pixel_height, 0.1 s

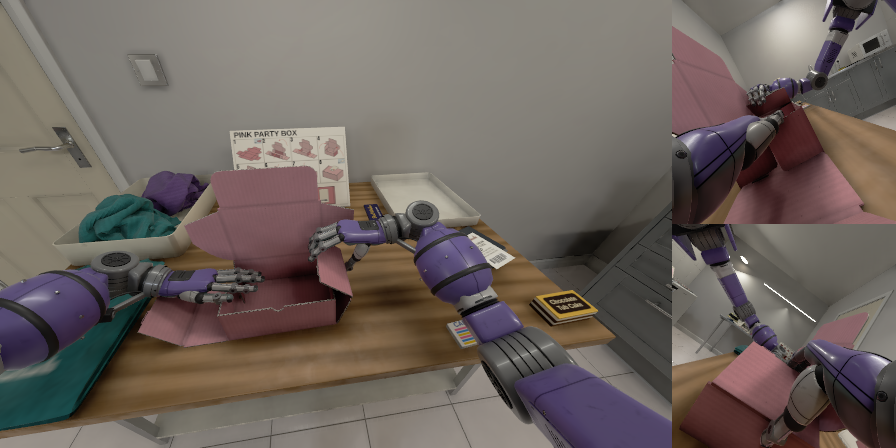R -18 360 355, -65 75 -10, -74 -66 -12, 73, tips 15 -4 125, 21 88 126, 5 82 124, -12 90 122. L -244 451 294, 50 86 -7, -85 48 -22, 27, tips 51 -105 74, 26 -140 101, 5 -153 102, -18 -143 99. Base. Camera 463, 0 58 81, 100 0 0

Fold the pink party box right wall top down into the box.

R325263095500500499485t502550494i499480499m499492499r500494500 L227314000497500503502t501502503i501497496m500500500r498505506 B500500500
